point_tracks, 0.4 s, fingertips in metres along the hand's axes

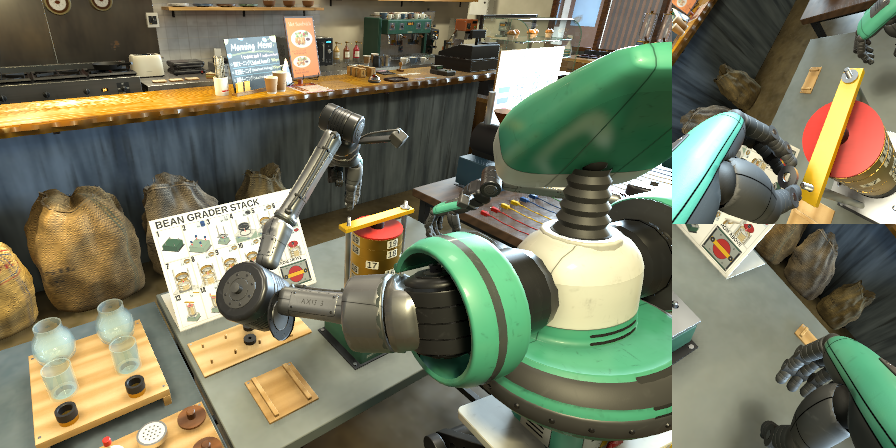R 290 43 1219, -1 89 45, -75 -31 59, 40, tips 15 19 125, 21 74 125, 4 74 125, -13 75 122, -27 77 109. L 32 -49 949, -2 89 46, -11 45 -89, 16, tips 14 -32 124, 23 -62 125, 6 -63 125, -10 -42 56, -22 -42 51. Base. Camera 790, 1 -89 -45
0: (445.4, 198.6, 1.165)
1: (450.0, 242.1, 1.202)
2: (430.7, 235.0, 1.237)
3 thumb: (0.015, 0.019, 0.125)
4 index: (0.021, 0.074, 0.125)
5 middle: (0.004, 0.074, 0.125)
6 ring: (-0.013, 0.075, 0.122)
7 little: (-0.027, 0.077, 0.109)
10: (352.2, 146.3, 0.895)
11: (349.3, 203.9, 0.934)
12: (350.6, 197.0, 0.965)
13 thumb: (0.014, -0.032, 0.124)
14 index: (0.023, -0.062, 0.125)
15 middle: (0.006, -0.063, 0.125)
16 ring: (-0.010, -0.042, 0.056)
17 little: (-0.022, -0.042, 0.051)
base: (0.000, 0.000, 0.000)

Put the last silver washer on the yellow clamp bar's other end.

0: (445.3, 198.7, 1.166)
1: (449.9, 242.2, 1.202)
2: (430.7, 235.1, 1.238)
5 middle: (0.004, 0.074, 0.126)
7 little: (-0.027, 0.076, 0.109)
10: (350.6, 155.0, 0.903)
11: (348.1, 210.2, 0.948)
12: (348.9, 206.1, 0.967)
13 thumb: (0.014, -0.041, 0.122)
14 index: (0.023, -0.060, 0.124)
15 middle: (0.006, -0.057, 0.123)
16 ring: (-0.010, -0.043, 0.056)
17 little: (-0.021, -0.041, 0.051)
